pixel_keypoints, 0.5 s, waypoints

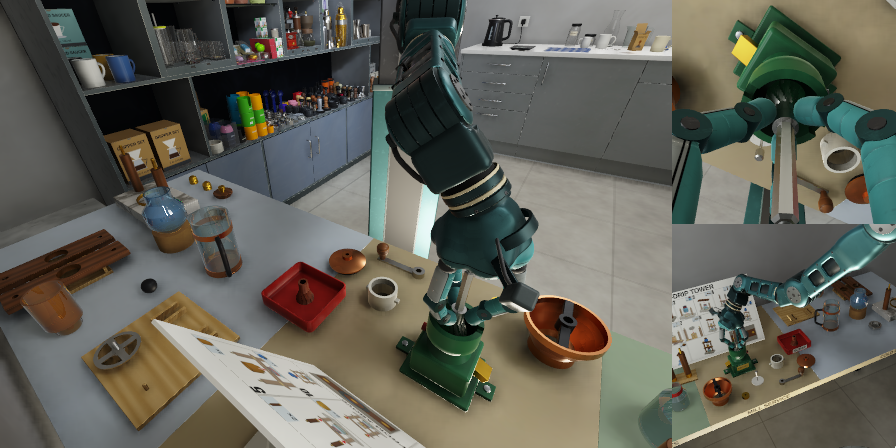R 157 107 392, 4 82 56, -84 -27 47, 16, tips 0 -15 152, 15 8 152, -15 9 152. Base. Camera 447, -3 -82 -56

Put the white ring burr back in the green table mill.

R654365383660538357607517394t500488500i508505500m492505500 B500500500
